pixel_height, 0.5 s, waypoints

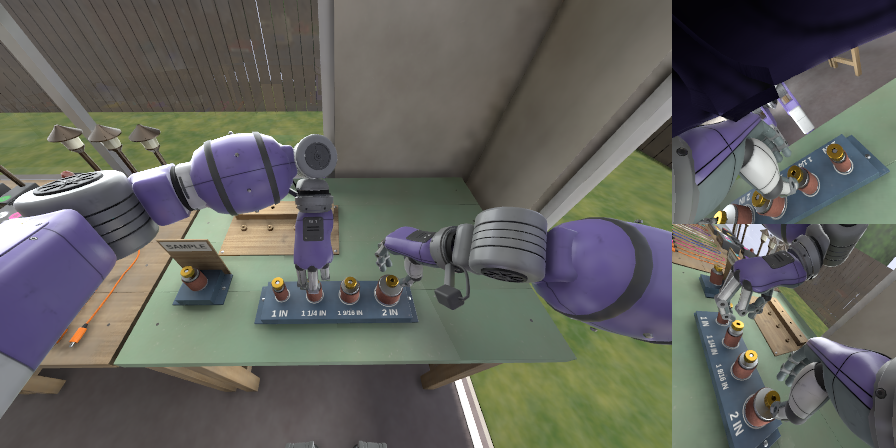R 117 399 229, -1 100 0, -59 -1 81, 31, tips 15 24 124, 24 69 125, 6 70 125, -10 40 66. L -50 400 227, 0 100 0, -4 0 100, 31, tips 15 -24 125, 24 -69 126, 6 -70 125, -10 -40 66. Base. Head 0 48. Camera 528, 0 74 67, 100 0 0

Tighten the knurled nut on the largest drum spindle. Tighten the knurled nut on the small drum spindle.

R394273126500502499501t500500500i500499500m500500500r500500500 L311273126500500500500t501500499i500500500m500500501r500500500 B500500500
